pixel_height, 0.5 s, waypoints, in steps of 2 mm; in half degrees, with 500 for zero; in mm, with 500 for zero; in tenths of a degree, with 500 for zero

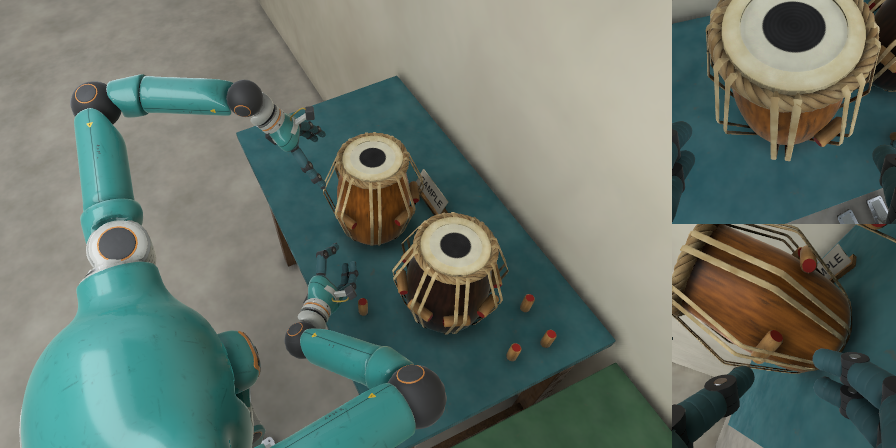R -57 1018 623, 32 21 92, 47 81 -35, 42, tips 0 -30 146, 12 29 147, -12 29 147. L -101 882 813, 55 84 5, 7 1 -100, 126, tips 0 75 146, 12 -74 146, -12 -74 147. Base. Camera 1919, -6 81 58, 100 7 0

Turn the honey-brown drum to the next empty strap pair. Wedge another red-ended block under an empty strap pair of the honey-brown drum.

R341283444469484443501t500499500i500500500m500501500 L328175509499456499500t500500501i500499500m500500499 B500500500
